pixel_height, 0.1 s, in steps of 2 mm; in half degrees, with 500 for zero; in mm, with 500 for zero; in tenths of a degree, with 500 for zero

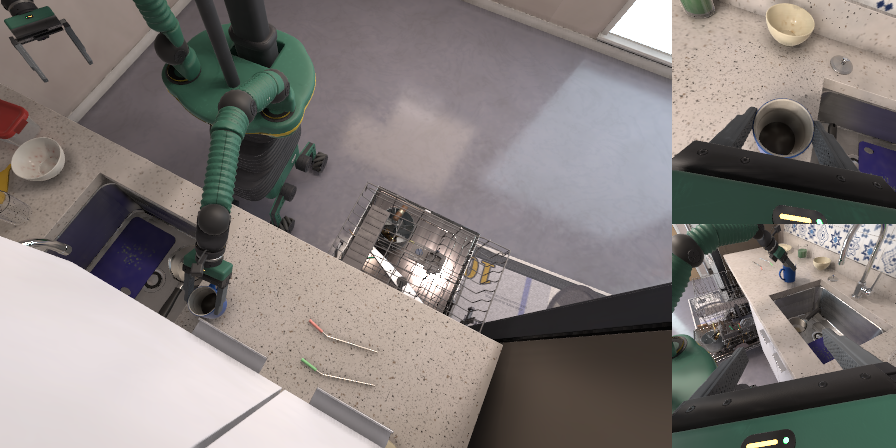R -729 791 741, 51 52 -69, -74 -16 -66, 110. L -338 972 133, -26 74 -61, -92 0 39, 78. Base. Camera 2000, 1 94 34, 100 -1 0

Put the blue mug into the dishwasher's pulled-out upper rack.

R065066604500500500500 L199300527499500500490 B500500500
